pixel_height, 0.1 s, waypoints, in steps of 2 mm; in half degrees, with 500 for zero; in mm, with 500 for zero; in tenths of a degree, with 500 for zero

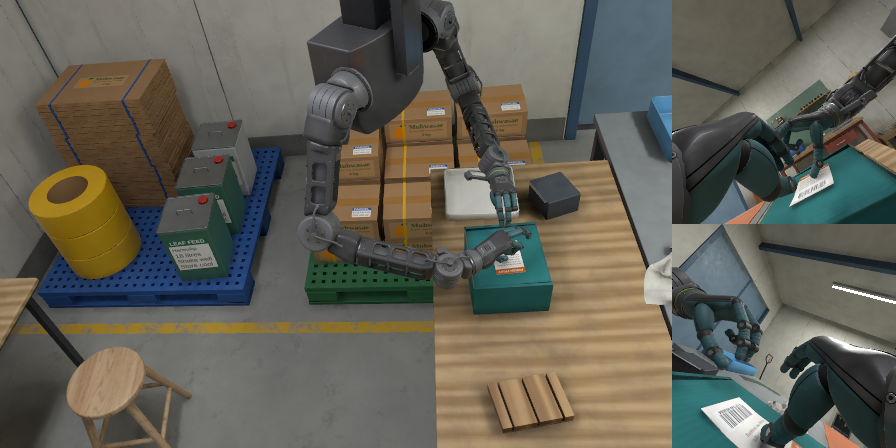R 306 1218 1086, 69 64 34, 60 -77 21, 73, tips 17 4 125, 24 92 125, 6 92 125, -10 41 67. L 294 1210 1175, 1 64 -77, -1 77 64, 15, tips 15 -32 124, 24 -61 125, 6 -62 125, -10 -40 66. Base. Camera 2227, -10 69 71, 99 15 0

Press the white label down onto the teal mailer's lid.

R513247502499500500515t494486497i500500500m500500500r500499500 L504204531498487500499t500500500i499500500m500500500r500500500 B500500500
